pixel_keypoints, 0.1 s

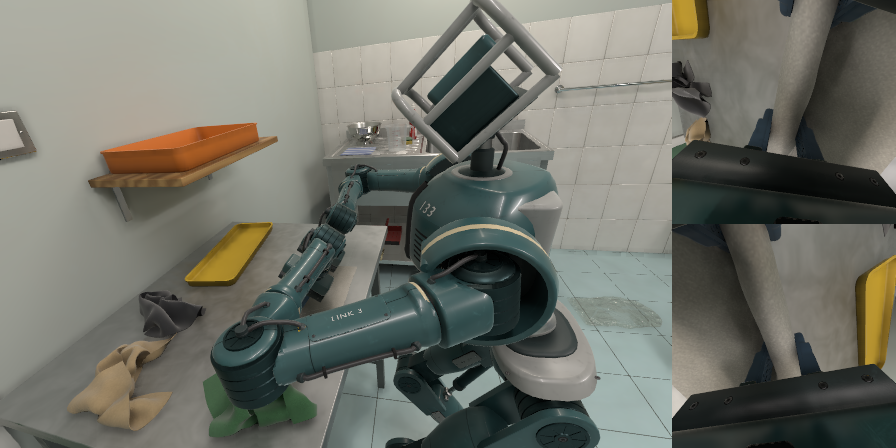R -80 140 855, -45 73 51, -85 -52 1, 30. L -109 191 754, -44 74 51, 85 52 -1, 30. Base. Camera 1330, -10 -90 -42

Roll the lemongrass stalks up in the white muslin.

R491532501475581502462568500 L477571500460622501447607498 B500500500
